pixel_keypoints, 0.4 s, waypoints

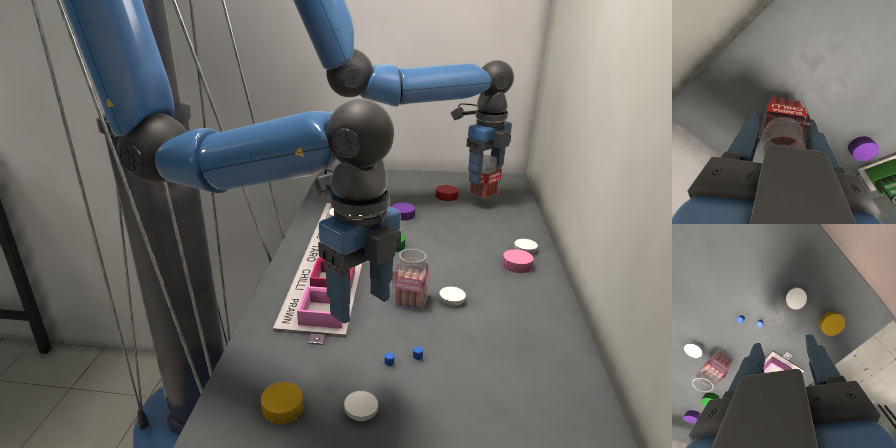R 32 99 684, 2 89 45, -77 31 -56, 60. L 352 -117 1236, 3 89 45, -82 28 -50, 60. Base. Camera 541, -2 -89 -45

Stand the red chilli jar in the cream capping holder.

R522488499545594500500629500 L645325407630414407649400415 B500500500
